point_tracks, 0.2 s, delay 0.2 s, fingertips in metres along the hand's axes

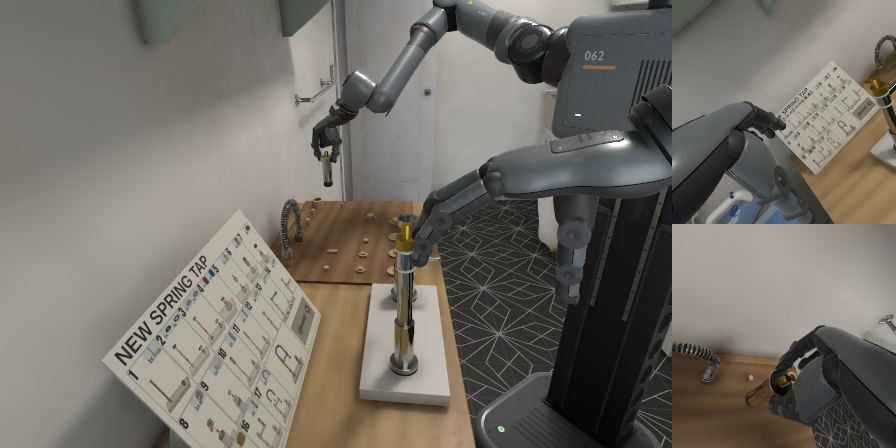R -25 -192 1142, 3 89 45, -73 -29 62, 15, tips 15 24 123, 25 68 125, 6 45 63, -13 42 57. L 137 33 345, -18 84 51, 90 35 -26, 96, tips 17 13 122, 29 -106 123, 6 -107 125, -18 -107 121. Base. Camera 570, -6 -90 -42
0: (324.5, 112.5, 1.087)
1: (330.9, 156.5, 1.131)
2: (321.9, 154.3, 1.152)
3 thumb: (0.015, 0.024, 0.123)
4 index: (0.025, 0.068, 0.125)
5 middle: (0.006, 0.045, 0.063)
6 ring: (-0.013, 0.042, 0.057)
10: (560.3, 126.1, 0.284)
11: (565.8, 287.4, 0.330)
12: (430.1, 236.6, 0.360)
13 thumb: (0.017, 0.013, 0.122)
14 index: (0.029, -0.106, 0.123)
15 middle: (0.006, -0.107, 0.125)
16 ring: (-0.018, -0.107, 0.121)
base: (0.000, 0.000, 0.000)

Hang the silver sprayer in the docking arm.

0: (330.2, 101.4, 0.987)
1: (335.2, 149.7, 1.035)
2: (328.7, 148.6, 1.046)
3 thumb: (0.023, 0.055, 0.112)
4 index: (0.023, 0.038, 0.112)
5 middle: (0.006, 0.044, 0.064)
6 ring: (-0.013, 0.043, 0.056)
10: (560.6, 125.9, 0.284)
11: (566.0, 287.3, 0.330)
12: (430.3, 236.4, 0.360)
